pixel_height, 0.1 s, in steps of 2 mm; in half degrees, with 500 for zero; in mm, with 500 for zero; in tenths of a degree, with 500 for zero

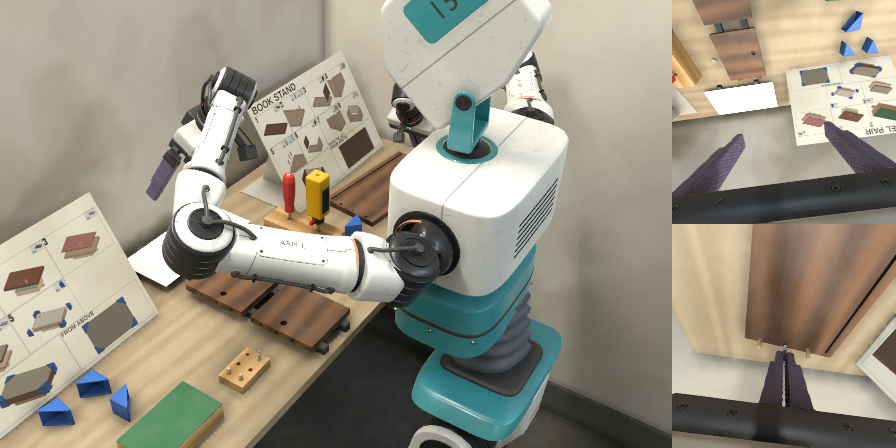R 243 1092 1830, 28 87 42, -83 0 56, 5. L -286 765 1196, -48 82 32, -55 0 -83, 128. Base. Camera 1947, 0 59 81, 100 0 0

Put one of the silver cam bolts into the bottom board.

R422151427500500500496 L180174591 B500500500
